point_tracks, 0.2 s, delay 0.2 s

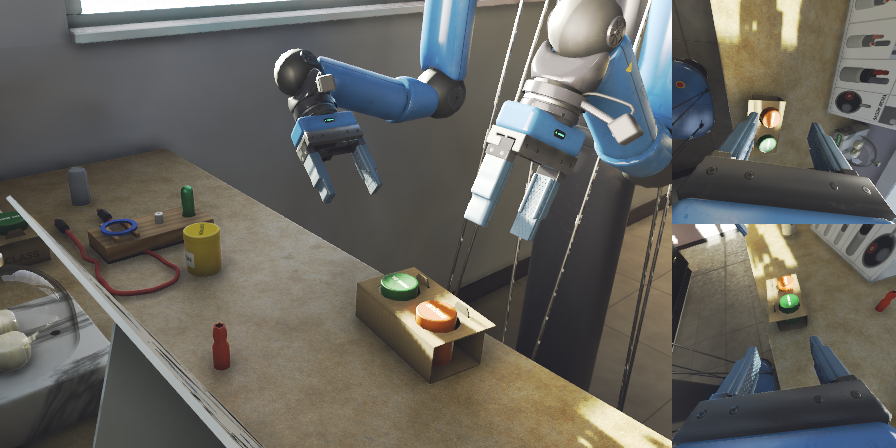R 22 -54 976, 38 85 -36, -87 20 -45, 70. L 186 -4 726, -36 92 15, -78 -21 -59, 70. Base. Camera 499, 2 -91 -42
0: (320.1, 122.7, 1.019)
1: (375.2, 181.6, 0.996)
2: (323.6, 191.8, 0.955)
10: (545.1, 117.5, 0.708)
11: (475.1, 210.6, 0.700)
12: (526.3, 227.7, 0.753)
base: (0.000, 0.000, 0.000)

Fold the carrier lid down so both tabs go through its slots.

0: (316.8, 117.9, 1.019)
1: (372.1, 176.5, 0.996)
2: (320.5, 186.7, 0.955)
10: (544.6, 117.0, 0.708)
11: (474.5, 210.2, 0.699)
12: (525.8, 227.3, 0.752)
